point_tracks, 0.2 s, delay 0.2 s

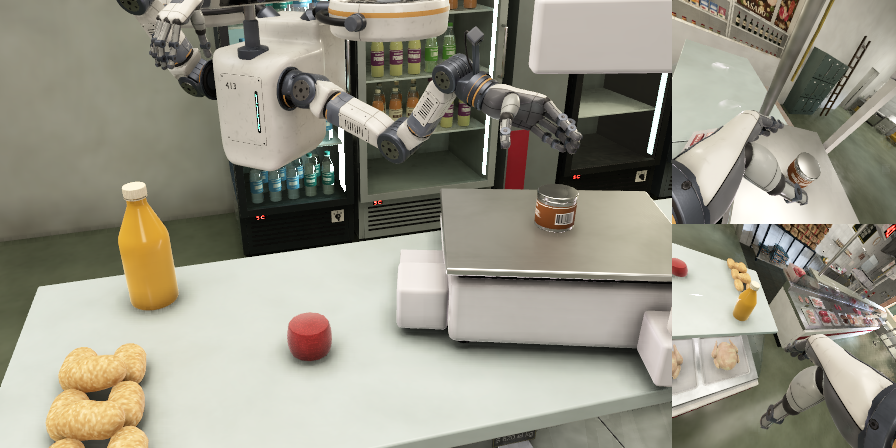R -311 -351 1321, 4 90 44, -53 39 -75, 96, tips 15 -12 123, 21 106 124, 4 106 125, -13 107 122, -28 104 102. L 337 -139 1030, 9 80 -59, -100 8 -4, 96, tips 15 12 123, 21 -105 125, 4 -106 125, -13 -107 122, -28 -101 104. Camera 603, -4 -90 -44
0: (179.5, -3.3, 1.268)
1: (206.5, 51.6, 1.364)
2: (167.7, 62.1, 1.277)
3: (0.015, -0.012, 0.123)
4: (0.021, 0.106, 0.124)
5: (0.004, 0.106, 0.125)
6: (-0.013, 0.107, 0.122)
7: (-0.028, 0.104, 0.102)
10: (520.4, 89.8, 1.101)
11: (505.0, 141.4, 1.028)
12: (574.1, 136.3, 1.032)
13: (0.015, 0.012, 0.123)
14: (0.021, -0.105, 0.125)
15: (0.004, -0.106, 0.125)
16: (-0.013, -0.107, 0.122)
17: (-0.028, -0.101, 0.104)

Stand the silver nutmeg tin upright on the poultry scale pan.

0: (179.5, -3.3, 1.268)
1: (206.5, 51.7, 1.364)
2: (167.7, 62.1, 1.277)
10: (518.3, 81.2, 1.107)
11: (502.6, 132.1, 1.034)
12: (571.4, 127.2, 1.038)
14: (0.021, -0.105, 0.124)
15: (0.004, -0.107, 0.125)
17: (-0.029, -0.104, 0.102)
